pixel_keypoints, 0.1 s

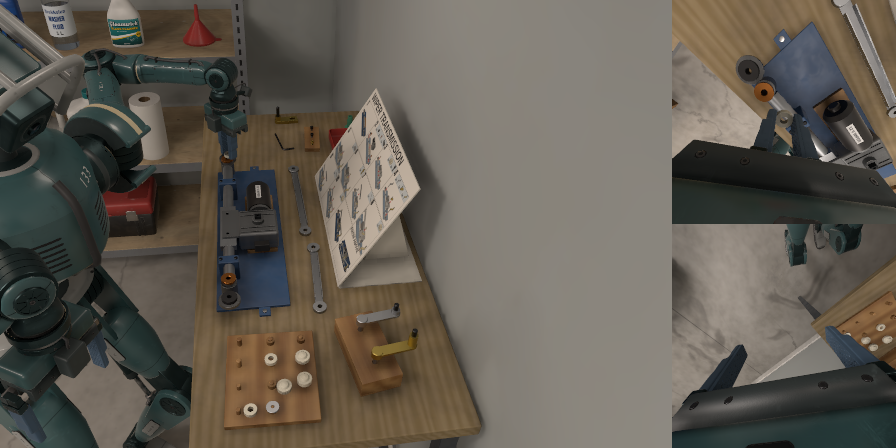R -350 223 753, -5 76 65, 36 -59 72, 110. L -272 -184 1452, -4 77 64, 72 47 -51, 22. Base. Camera 928, 4 -76 -65

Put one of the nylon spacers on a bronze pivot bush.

R209664500 L387324522393388526388384517 B500500500
